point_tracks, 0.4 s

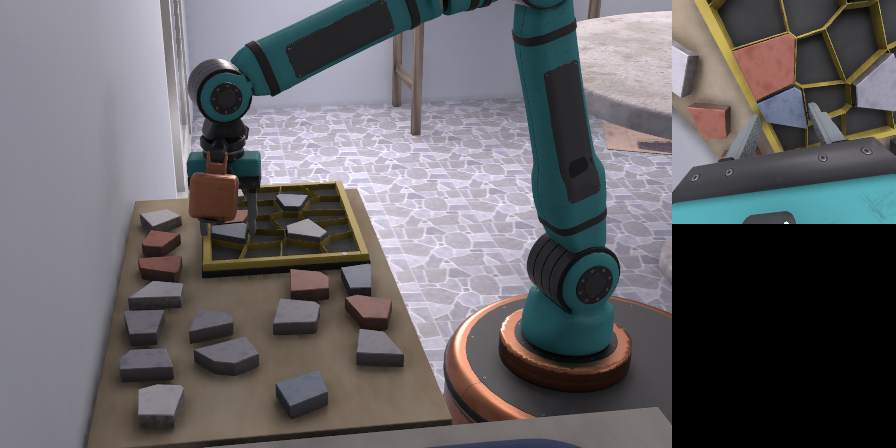R -173 4 1408, 1 91 41, 100 -2 2, 66. Camera 1423, -1 -91 -41
0: (222.8, 154.9, 1.358)
1: (200.6, 225.7, 1.407)
2: (253.9, 224.7, 1.409)

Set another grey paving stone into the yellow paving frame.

0: (219.6, 149.3, 1.319)
1: (197.0, 222.2, 1.368)
2: (251.7, 221.4, 1.370)
